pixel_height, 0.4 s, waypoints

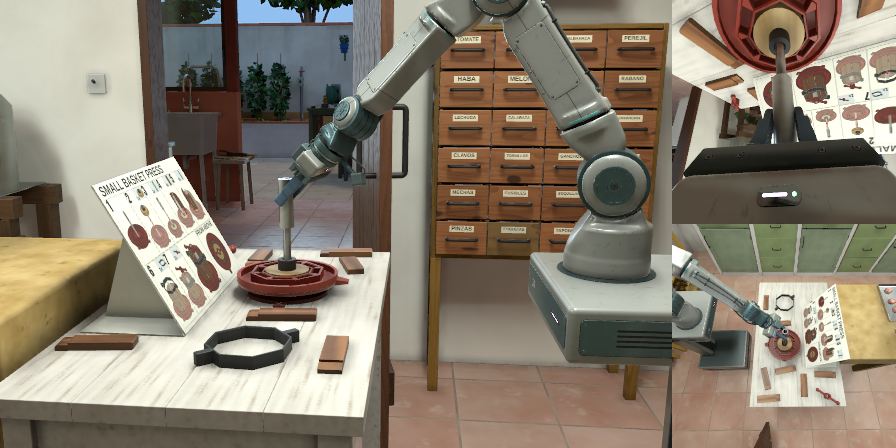R -104 255 1453, -63 73 25, -36 0 -93, 29. Base. Camera 456, 0 21 98, 100 0 0

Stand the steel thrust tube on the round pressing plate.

R285225141500500500490 B500500500
